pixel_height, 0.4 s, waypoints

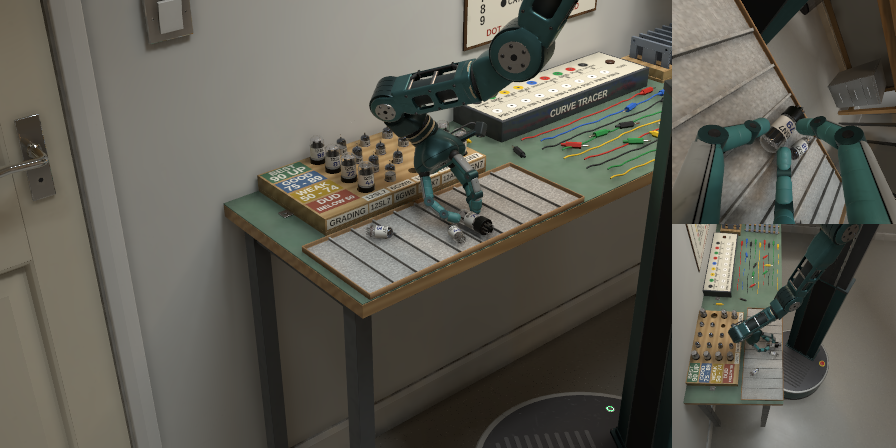R 203 821 1478, 42 69 -59, -51 -36 -78, 36, tips 0 -28 152, 22 13 151, -22 13 151. Base. Camera 859, -2 49 87, 100 4 0

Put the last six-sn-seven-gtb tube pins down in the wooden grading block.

R468211033500500500503t500500501i502502501m499501501 B500500500
